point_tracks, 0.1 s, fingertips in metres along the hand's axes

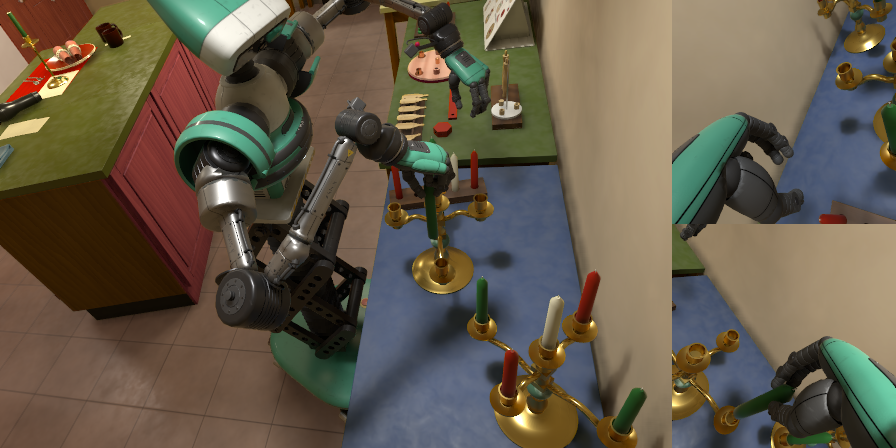R 174 -64 880, 23 68 70, 95 -32 0, 11, tips 16 34 124, 24 60 125, 7 60 125, -10 43 56, -22 42 51. L 324 -287 1152, 21 69 70, -60 -47 65, 36, tips 15 -21 124, 23 -72 126, 6 -72 125, -10 -40 66, -22 -39 59. Base. Camera 1022, -22 -68 -70
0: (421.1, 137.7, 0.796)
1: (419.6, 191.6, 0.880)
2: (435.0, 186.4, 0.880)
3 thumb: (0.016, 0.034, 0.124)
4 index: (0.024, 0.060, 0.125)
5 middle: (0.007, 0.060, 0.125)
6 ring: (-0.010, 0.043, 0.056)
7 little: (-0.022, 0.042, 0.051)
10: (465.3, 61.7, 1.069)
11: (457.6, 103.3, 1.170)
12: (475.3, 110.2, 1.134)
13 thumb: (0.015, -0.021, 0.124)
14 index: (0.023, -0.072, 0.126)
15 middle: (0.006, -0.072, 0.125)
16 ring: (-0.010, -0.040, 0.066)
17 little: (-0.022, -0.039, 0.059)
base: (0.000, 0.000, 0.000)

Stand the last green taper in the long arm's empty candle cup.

0: (425.8, 158.8, 0.821)
1: (426.7, 208.4, 0.905)
2: (436.7, 205.5, 0.904)
3 thumb: (0.018, 0.055, 0.116)
4 index: (0.022, 0.050, 0.121)
5 middle: (0.006, 0.049, 0.120)
6 ring: (-0.010, 0.042, 0.056)
10: (465.2, 61.6, 1.069)
11: (457.5, 103.2, 1.170)
12: (475.2, 110.1, 1.134)
17 little: (-0.021, -0.039, 0.059)
